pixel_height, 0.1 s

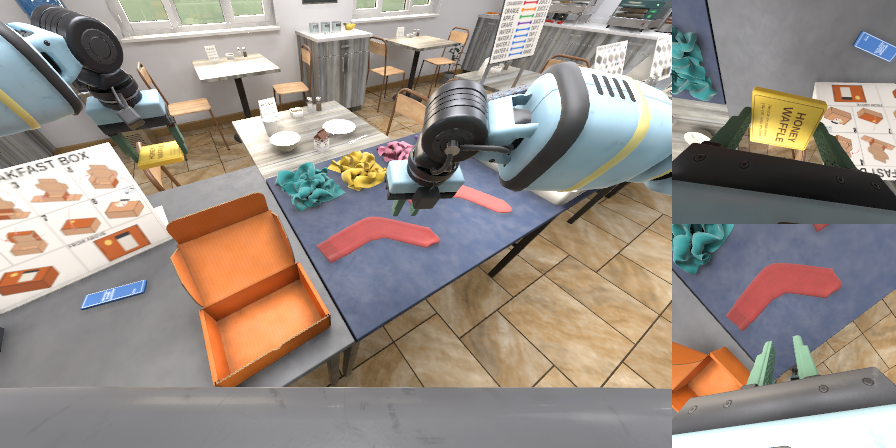R 141 321 330, -1 96 28, 100 0 3, 26. L -399 270 464, -10 98 19, -91 -1 -42, 84. Base. Head 0 48. Camera 565, 0 74 67, 100 0 0

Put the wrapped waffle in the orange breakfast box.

R404208245500500500500 L165154310499498500497 B500500500 E501500
